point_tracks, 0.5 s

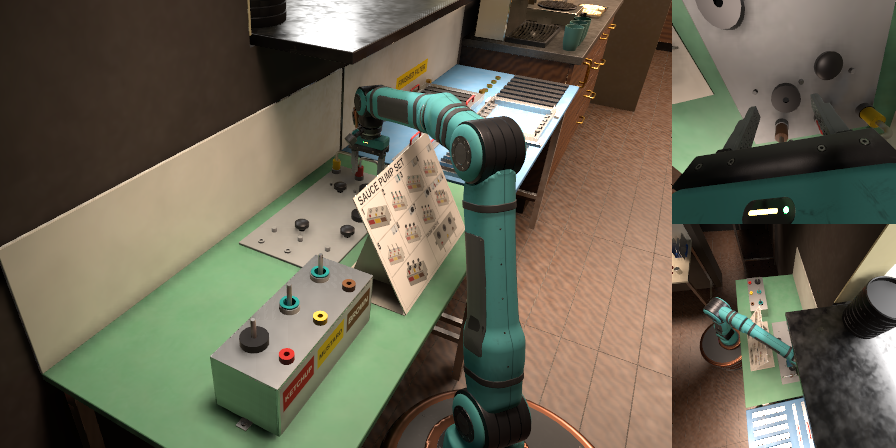R 94 -157 1684, -3 84 54, -87 -29 40, 72. Base. Camera 1666, 3 -84 -54
0: (368.6, 134.1, 1.619)
1: (379.8, 174.9, 1.666)
2: (352.6, 167.2, 1.703)
base: (0.000, 0.000, 0.000)

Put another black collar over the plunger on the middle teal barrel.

0: (369.9, 137.6, 1.642)
1: (381.0, 177.7, 1.688)
2: (354.1, 170.1, 1.725)
